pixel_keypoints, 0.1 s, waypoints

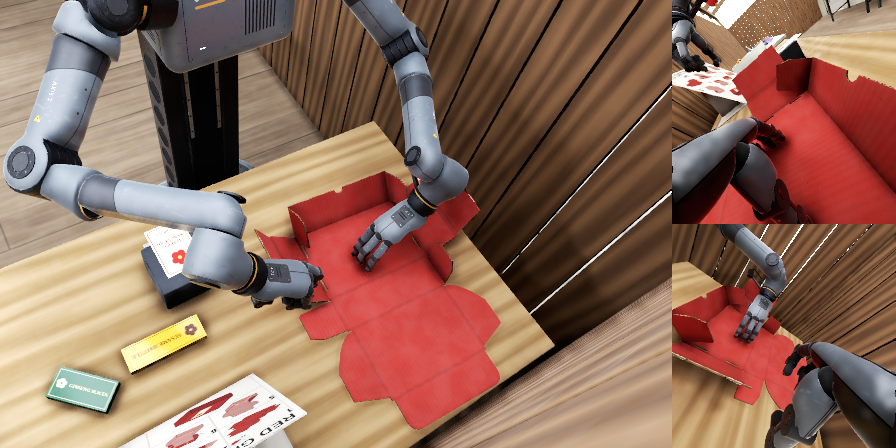R -82 128 952, -3 57 82, 97 -19 17, 31, tips 17 13 110, 27 78 108, 6 44 74, -13 40 66. L 98 44 1222, -16 54 82, 79 -43 44, 96, tips 17 13 121, 29 -106 123, 6 -107 124, -18 -107 121. Base. Camera 1055, 14 -52 -84

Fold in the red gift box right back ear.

R474607608465647604488642599t500502498i500500500m500500500r500500499 L554491514558516512523549517t500496501i500500500m500505503r500500500 B500500500
